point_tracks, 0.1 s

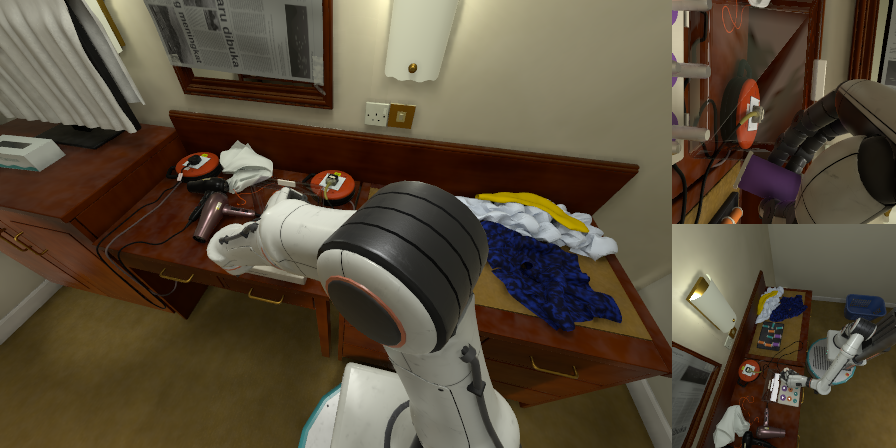R -78 -13 773, 73 10 68, -36 -78 51, 32, tips 21 41 176, 33 94 178, 9 94 178, -14 61 80, -31 59 72. Base. Head 13 48. Camera 747, 0 -67 -74
0: (273.8, 213.6, 0.692)
1: (311.8, 225.4, 0.760)
2: (306.5, 212.2, 0.786)
3: (0.021, 0.041, 0.176)
4: (0.033, 0.094, 0.178)
5: (0.009, 0.094, 0.178)
6: (-0.014, 0.061, 0.080)
7: (-0.031, 0.059, 0.072)
base: (0.000, 0.000, 0.000)
head: (0.221, 0.836)

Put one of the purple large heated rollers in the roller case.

0: (250.6, 216.8, 0.699)
1: (290.5, 218.8, 0.773)
2: (285.1, 210.8, 0.791)
3: (0.022, 0.049, 0.174)
4: (0.033, 0.089, 0.177)
5: (0.009, 0.090, 0.176)
6: (-0.014, 0.062, 0.079)
7: (-0.030, 0.059, 0.073)
